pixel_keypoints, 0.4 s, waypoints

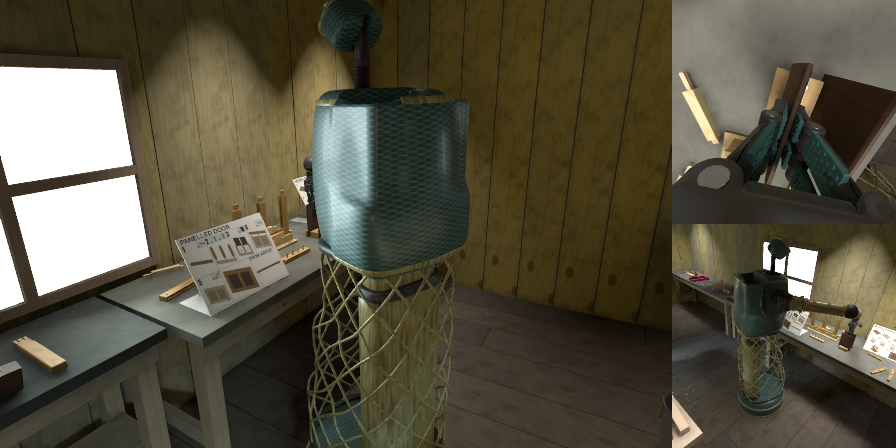R -122 -99 2281, 4 96 29, 84 13 -53, 6. Base. Camera 738, -4 -96 -29

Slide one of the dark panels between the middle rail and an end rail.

R476436498476467496478467500 B500500500
